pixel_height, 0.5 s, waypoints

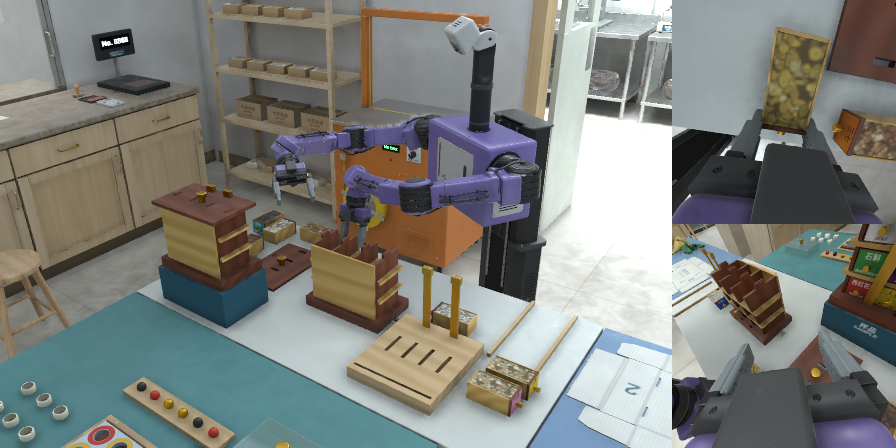R -148 780 1766, 19 49 -85, -98 0 -22, 94. L 22 968 1829, -12 98 -16, -79 0 61, 56. Base. Camera 1009, -1 44 90, 100 3 0

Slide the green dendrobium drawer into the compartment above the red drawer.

R295197230500500500501 L351232072500500500490 B500500500
